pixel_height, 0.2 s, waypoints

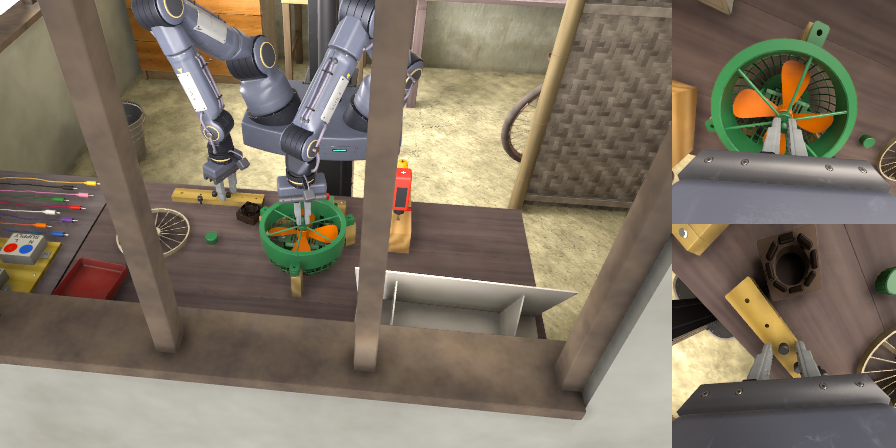R -291 1053 1257, 0 100 0, -58 0 -81, 33. L -68 955 1045, 0 100 0, -99 0 -16, 9. Base. Camera 1085, 1 68 73, 100 -1 0

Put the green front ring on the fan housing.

R227191033500500500467 L302218130501501500511 B500500500
